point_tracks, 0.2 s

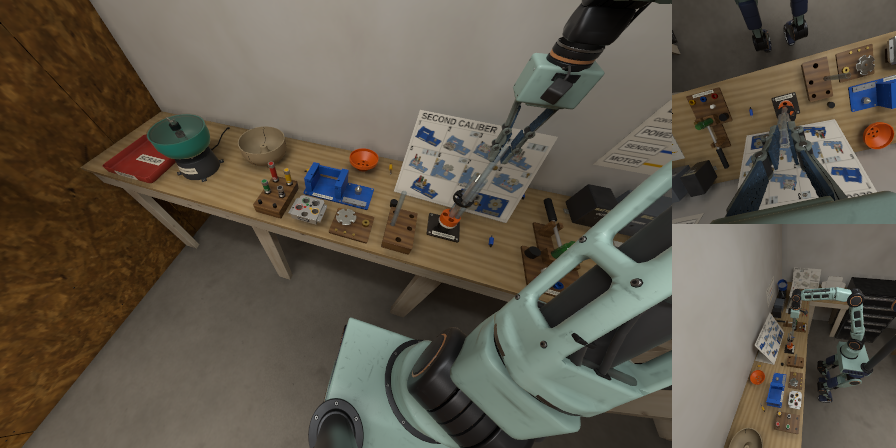R 385 -165 520, 0 57 82, -95 -25 18, 14. Base. Camera 678, 0 -57 -82
0: (539.1, 98.9, 0.422)
1: (508.7, 153.3, 0.517)
2: (492.6, 150.4, 0.523)
base: (0.000, 0.000, 0.000)

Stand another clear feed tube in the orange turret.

0: (537.1, 101.7, 0.426)
1: (503.9, 154.5, 0.523)
2: (494.7, 152.8, 0.526)
